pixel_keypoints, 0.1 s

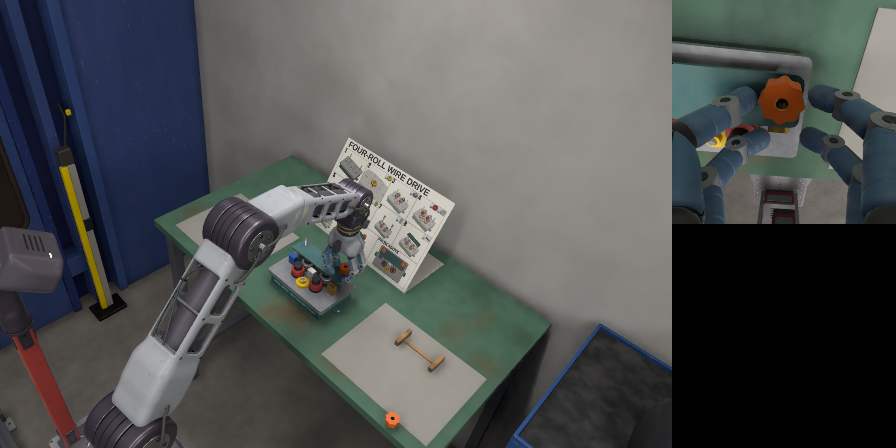R 17 126 1454, -9 75 65, 79 45 -41, 38, tips 18 -28 147, 18 26 147, -18 20 145, -18 -20 145. Base. Camera 1156, 9 -75 -65

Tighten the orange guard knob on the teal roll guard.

R513521498499567491517572506t500501499i500500500m500505502r500494501 B500500500
